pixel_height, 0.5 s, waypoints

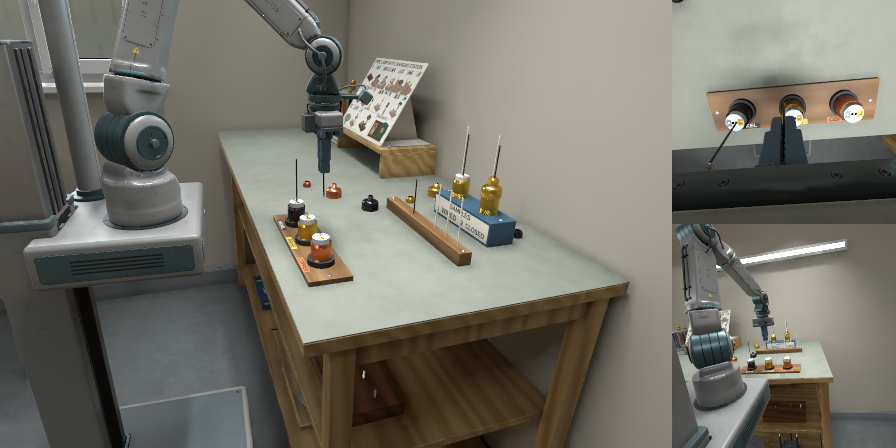R -20 254 918, 1 100 1, 31 1 -95, 2. Base. Camera 432, 1 39 92, 100 -2 0

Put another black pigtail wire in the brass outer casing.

R307173170499500501498 B500500500
